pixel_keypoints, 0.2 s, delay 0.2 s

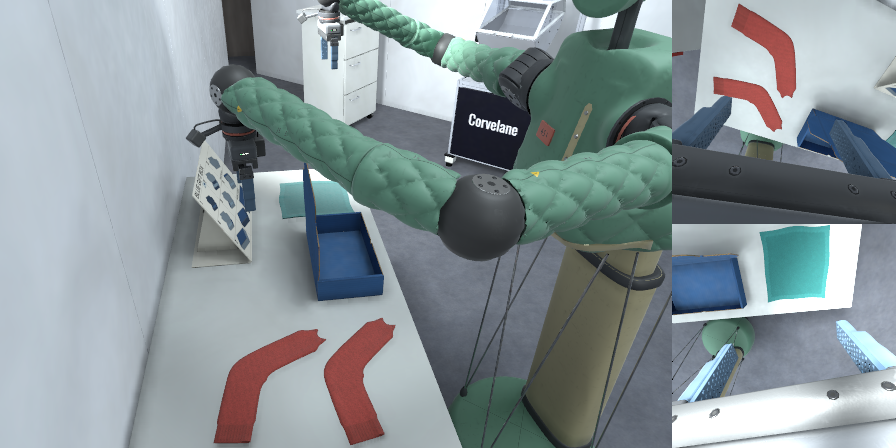R -22 -536 1669, 0 84 54, -28 -52 81, 110. L -183 -68 1036, 0 84 54, -28 -52 81, 110. Base. Camera 1013, 0 -84 -55

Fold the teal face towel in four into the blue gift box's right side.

R492197500498263500487247500 L403367500405427500414472500 B486417489
